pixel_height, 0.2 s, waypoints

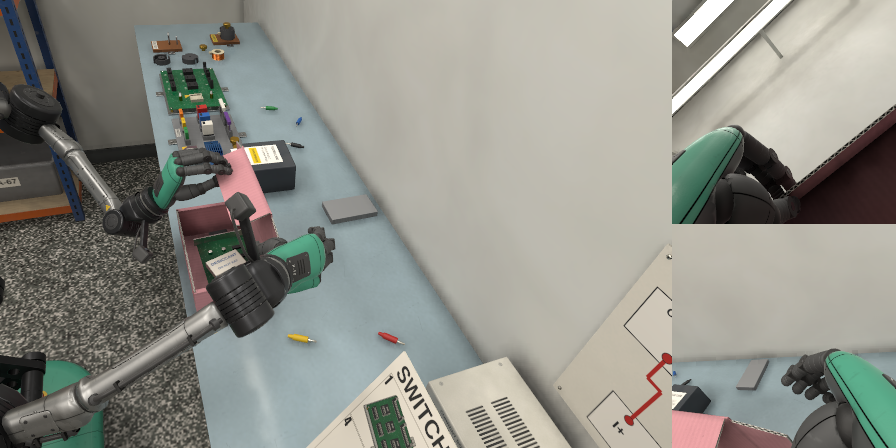R -25 517 527, -30 55 78, 93 0 36, 81, tips 15 -1 124, 21 95 125, 4 95 125, -13 95 122, -27 94 107. L -152 539 716, 94 -3 35, 0 99 11, 0, tips 15 -40 124, 21 -55 125, 4 -54 125, -12 -51 122, -27 -52 109. Base. Camera 742, 7 67 74, 99 -11 0

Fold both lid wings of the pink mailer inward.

R284239225500500500477t500513500i500487500m500488500r500488500l500487502 L223172202493500509501t500501500l500500500 B500500500
